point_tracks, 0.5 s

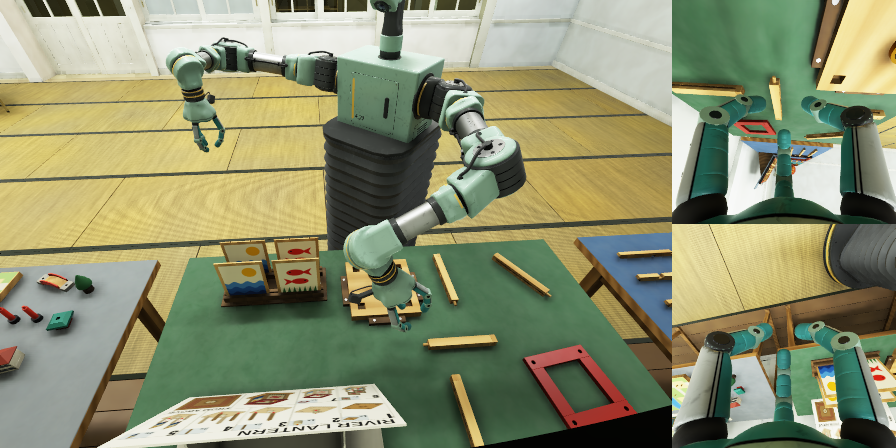R -416 -261 1020, 1 74 67, 79 41 -46, 31, tips 0 -24 147, 20 12 146, -20 11 146. L 174 207 730, 48 68 55, -48 -32 82, 47, tips 0 31 147, 27 -16 147, -27 -16 147. Base. Camera 763, 0 -74 -67
0: (197.0, 107.3, 0.939)
1: (203.6, 141.3, 1.032)
2: (213.0, 145.8, 1.008)
3: (0.000, -0.024, 0.147)
4: (0.020, 0.012, 0.146)
5: (-0.020, 0.011, 0.146)
10: (389.5, 281.8, 0.663)
11: (399.9, 303.5, 0.757)
12: (419.2, 319.3, 0.703)
13: (0.000, 0.031, 0.147)
14: (0.027, -0.016, 0.147)
15: (-0.027, -0.016, 0.147)
base: (0.000, 0.000, 0.000)

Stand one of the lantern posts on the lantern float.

0: (197.2, 107.3, 0.939)
1: (203.6, 141.3, 1.031)
2: (213.1, 145.8, 1.008)
4: (0.021, 0.012, 0.147)
5: (-0.021, 0.012, 0.147)
10: (416.7, 311.2, 0.678)
11: (429.3, 323.0, 0.773)
12: (449.8, 340.5, 0.718)
15: (-0.027, -0.015, 0.147)
